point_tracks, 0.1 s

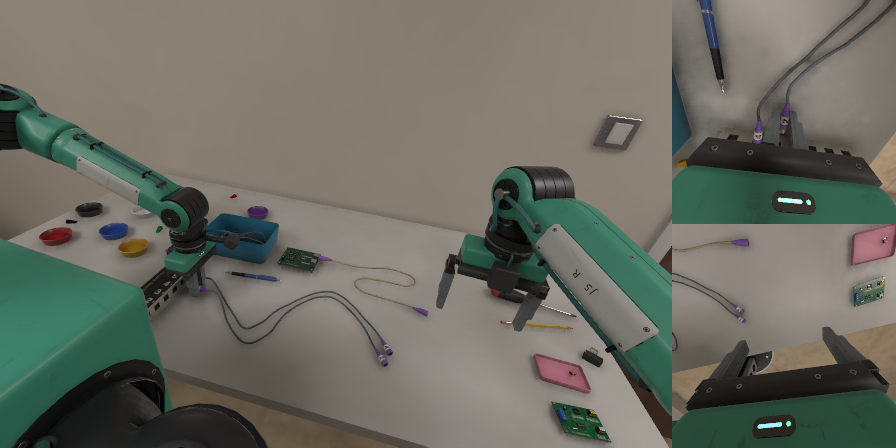R 232 140 522, -10 86 50, 95 24 -22, 110. L -318 149 739, -9 85 51, -23 48 -85, 12. Base. Camera 1346, 10 -86 -50
0: (505.2, 248.6, 0.462)
1: (437.5, 297.7, 0.537)
2: (521.3, 321.7, 0.508)
10: (189.4, 244.9, 0.678)
11: (192.5, 292.2, 0.726)
12: (200.7, 283.3, 0.753)
base: (0.000, 0.000, 0.000)

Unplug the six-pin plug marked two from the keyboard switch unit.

0: (505.4, 248.7, 0.462)
1: (437.7, 297.8, 0.537)
2: (521.5, 321.8, 0.508)
10: (189.5, 244.1, 0.677)
11: (194.1, 289.9, 0.730)
12: (199.3, 284.2, 0.747)
